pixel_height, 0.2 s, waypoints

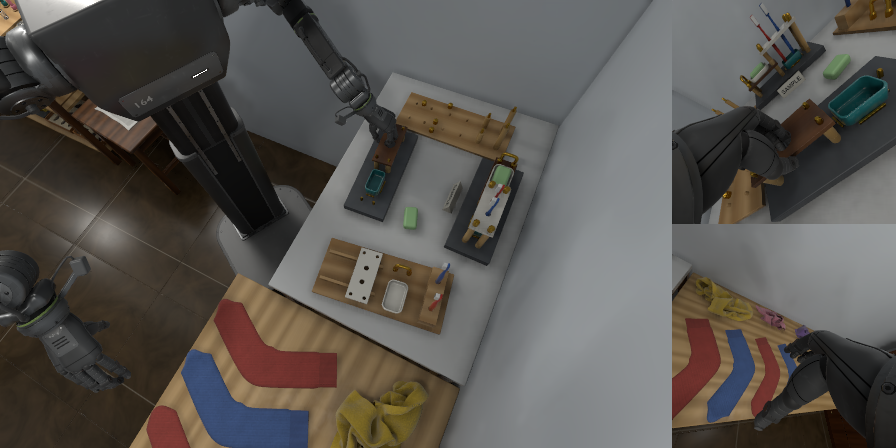R -430 642 57, 0 100 0, 54 0 -84, 81, tips 13 -10 103, 18 89 104, 3 90 105, -11 90 102, -24 88 86. L 65 901 645, 5 100 -2, -92 6 40, 11, tips 13 -26 104, 20 -50 106, 5 -50 105, -9 -36 47, -18 -35 42. Base. Camera 978, -7 92 40, 100 8 0

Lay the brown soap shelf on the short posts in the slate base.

R113349336 L382138084500500500504t500502500i500497500m500498500r500500500l500500500 B500500500
